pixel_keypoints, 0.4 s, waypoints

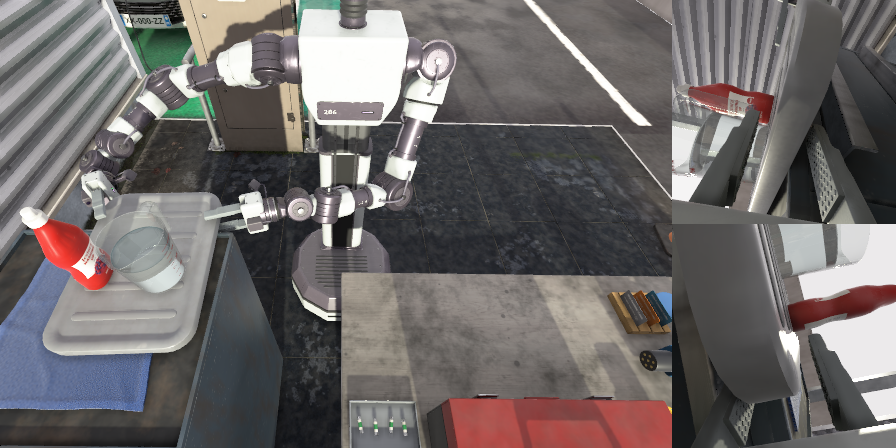R -562 0 812, 45 72 -53, 1 -60 -80, 46. L -316 -3 819, -96 21 -17, -1 59 81, 46. Camera 1753, 1 -61 -79

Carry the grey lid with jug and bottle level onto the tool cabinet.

R285416560291473559278448563 L443476510400503509393480509
